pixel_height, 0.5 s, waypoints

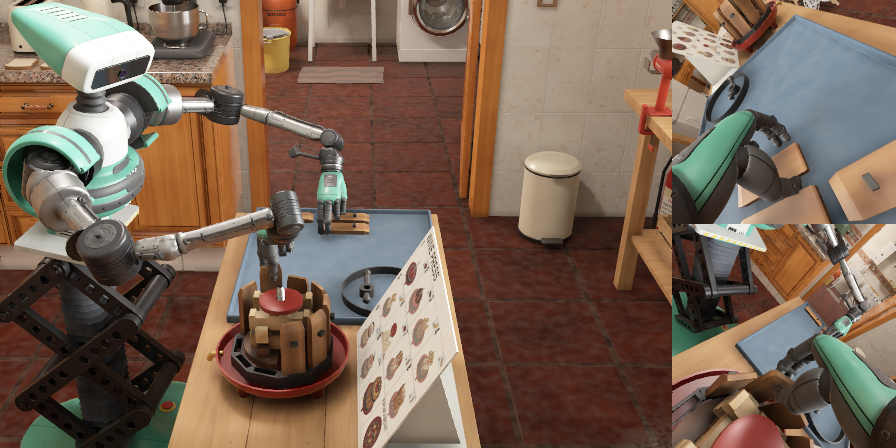R -134 846 1421, 0 100 7, -29 -6 95, 7, tips 15 35 124, 23 56 125, 6 56 125, -10 43 56, -22 42 51. L -32 1002 1930, 0 100 -2, 4 2 100, 50, tips 15 -14 124, 24 -79 126, 6 -79 126, -10 -40 65, -21 -39 60. Base. Camera 1030, 0 46 89, 100 0 0

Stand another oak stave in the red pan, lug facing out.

R270271186500500500493t502518494i499491497m499492496r500500500l501499500 L325223028500501500500t500499500i500500500r500500500l500500500 B500500501
